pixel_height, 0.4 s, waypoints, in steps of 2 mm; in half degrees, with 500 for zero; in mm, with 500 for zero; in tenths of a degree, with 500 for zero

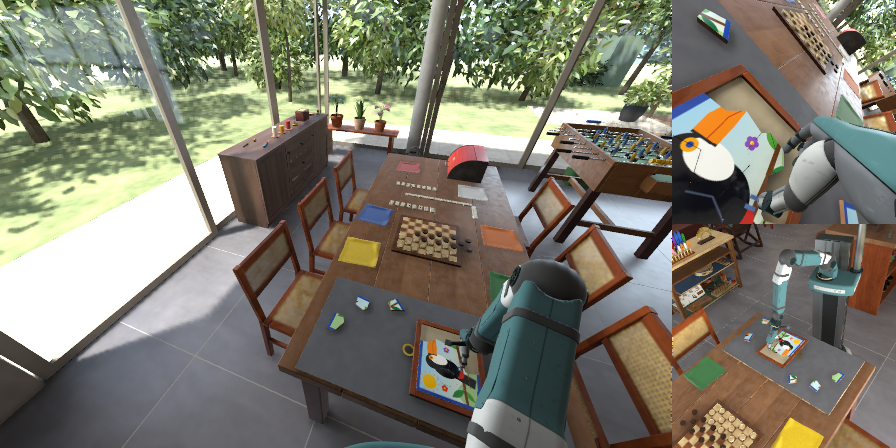R 455 910 418, 1 97 -23, 39 21 90, 43, tips 15 7 124, 15 87 125, 6 43 74. Base. Camera 1715, 0 61 79, 100 0 0

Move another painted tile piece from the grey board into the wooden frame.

R467354412500501500502t500498500i501501500m500500500 B500500500
